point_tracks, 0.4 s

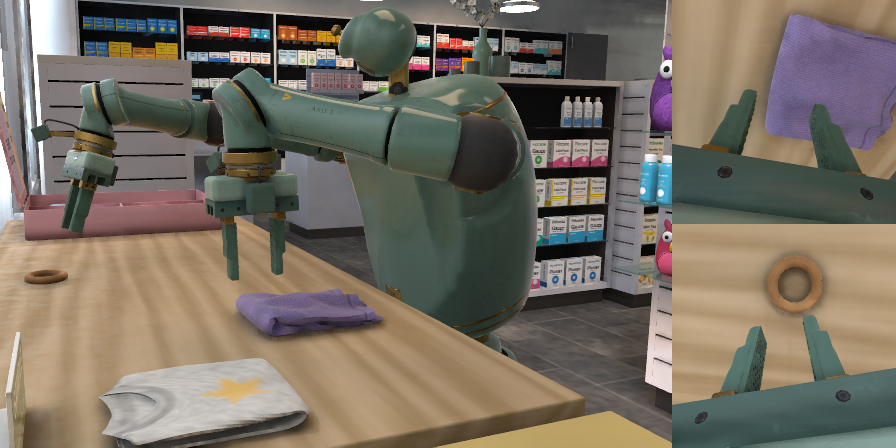R -441 -1 1123, -25 97 -5, -61 -12 78, 35. L -105 57 875, 3 99 17, 91 -9 41, 49. Base. Camera 267, 1 -99 -15
0: (90.7, 153.6, 1.129)
1: (76.9, 224.4, 1.102)
2: (67.0, 220.6, 1.144)
10: (250.0, 174.7, 0.855)
11: (279.1, 263.2, 0.889)
12: (228.7, 269.6, 0.861)
base: (0.000, 0.000, 0.000)

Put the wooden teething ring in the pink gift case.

0: (81.3, 178.0, 1.117)
1: (66.3, 250.1, 1.089)
2: (56.6, 245.3, 1.132)
10: (249.5, 208.3, 0.864)
11: (278.2, 294.7, 0.898)
12: (228.3, 302.0, 0.870)
